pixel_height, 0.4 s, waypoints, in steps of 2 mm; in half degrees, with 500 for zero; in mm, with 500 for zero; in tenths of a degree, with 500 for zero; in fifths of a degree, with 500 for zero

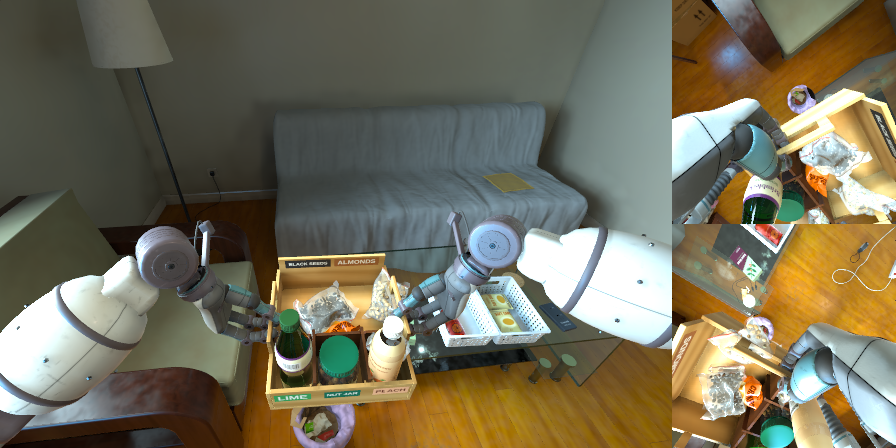R 136 538 412, -88 48 -8, 48 88 2, 4, tips 21 52 151, 29 75 154, 5 78 154. L -130 535 394, 88 47 6, 47 -88 4, 6, tips 22 -49 152, 30 -74 153, 7 -76 154. Base. Head 8 36. Camera 1541, 0 59 81, 100 0 0

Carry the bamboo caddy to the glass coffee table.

R402312504499501501496t507526488i500480492m501486495 L270318506500500499495t503475489i499521491m500513494 B511493503
